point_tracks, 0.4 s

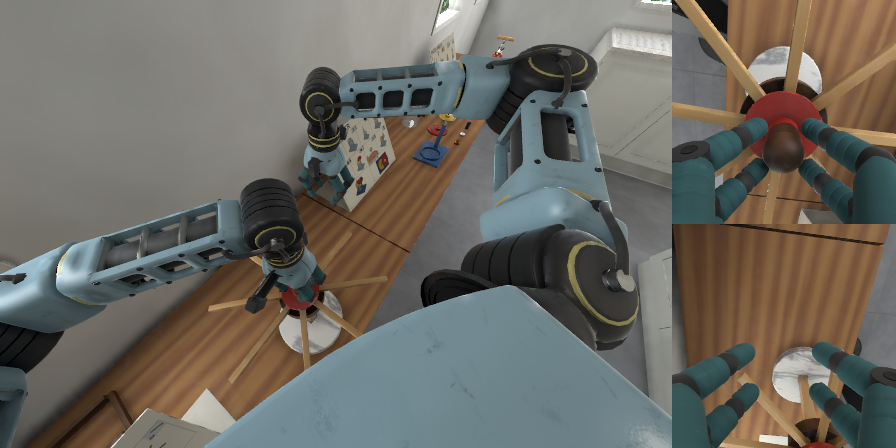R -23 -79 544, 0 58 81, 88 38 -27, 42, tips 18 -29 131, 19 29 131, -19 29 131, -19 -29 131. L -77 119 445, 0 58 81, -89 -37 26, 24, tips 18 20 132, 19 -20 131, -19 -20 131, -19 20 131. Base. Camera 738, 0 -58 -81
0: (323.6, 148.6, 0.447)
1: (314.6, 186.3, 0.553)
2: (337.0, 195.1, 0.536)
3: (0.018, -0.029, 0.131)
4: (0.019, 0.029, 0.131)
5: (-0.019, 0.029, 0.131)
6: (-0.019, -0.029, 0.131)
10: (285.5, 254.7, 0.347)
11: (286.9, 277.9, 0.450)
12: (305.9, 287.7, 0.439)
13: (0.018, 0.020, 0.132)
14: (0.019, -0.020, 0.131)
15: (-0.019, -0.020, 0.131)
16: (-0.019, 0.020, 0.131)
base: (0.000, 0.000, 0.000)

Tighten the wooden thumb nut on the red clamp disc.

0: (323.7, 148.6, 0.447)
1: (314.6, 186.3, 0.553)
2: (337.0, 195.1, 0.536)
3: (0.018, -0.030, 0.131)
4: (0.019, 0.030, 0.131)
6: (-0.019, -0.028, 0.130)
10: (286.0, 254.6, 0.347)
11: (285.5, 282.3, 0.445)
12: (307.7, 283.4, 0.444)
16: (-0.019, 0.021, 0.132)
